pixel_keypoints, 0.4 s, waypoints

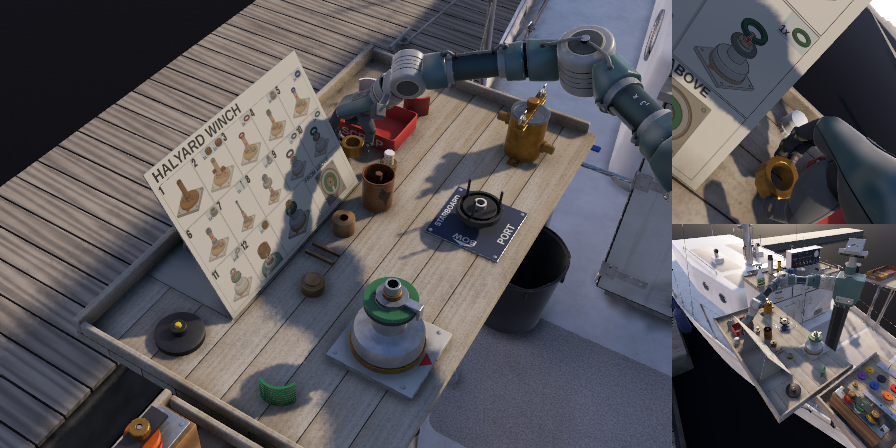R 33 -169 1657, -2 70 71, -91 -31 29, 40, tips 15 17 124, 24 72 126, 6 71 125, -10 40 60, -21 40 55. Base. Camera 1094, 1 -71 -71

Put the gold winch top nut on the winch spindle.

R542293454549370460527364454t502521496i499489498m500490497r500501497l500500498 B500500500
